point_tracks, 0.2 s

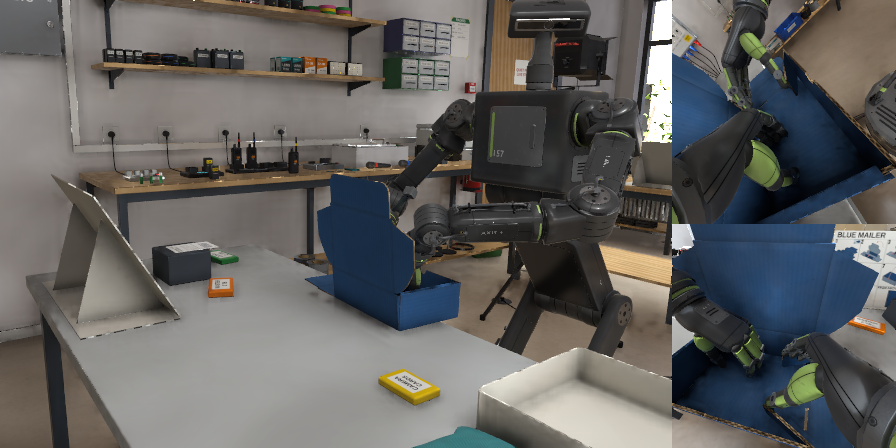R 96 113 1291, 20 90 -39, -88 -2 -48, 73, tips 15 7 127, 21 92 127, 4 98 125, -13 100 122, -28 99 105. L 136 174 1200, -1 98 20, 52 17 -83, 52, tips 15 -14 124, 21 -81 126, 4 -80 125, -13 -79 122, -28 -82 109. Base. Camera 1202, 1 -98 -20
0: (365.5, 225.3, 1.339)
1: (393.9, 272.1, 1.314)
2: (359.6, 273.1, 1.269)
3: (0.015, 0.007, 0.127)
4: (0.021, 0.092, 0.127)
5: (0.004, 0.098, 0.125)
6: (-0.013, 0.100, 0.122)
7: (-0.028, 0.099, 0.105)
10: (401.2, 249.9, 1.176)
11: (409.9, 310.0, 1.170)
12: (389.0, 300.0, 1.230)
13: (0.015, -0.014, 0.124)
14: (0.021, -0.081, 0.126)
15: (0.004, -0.080, 0.125)
16: (-0.013, -0.079, 0.122)
17: (-0.028, -0.082, 0.109)
base: (0.000, 0.000, 0.000)

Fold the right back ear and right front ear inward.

0: (355.2, 219.1, 1.365)
1: (384.0, 263.6, 1.339)
2: (352.2, 265.5, 1.296)
3: (0.015, 0.012, 0.127)
4: (0.021, 0.090, 0.127)
5: (0.004, 0.096, 0.125)
10: (400.8, 255.3, 1.181)
11: (411.7, 315.4, 1.170)
12: (389.3, 305.5, 1.234)
14: (0.022, -0.086, 0.126)
15: (0.003, -0.085, 0.127)
16: (-0.012, -0.079, 0.121)
17: (-0.028, -0.081, 0.109)
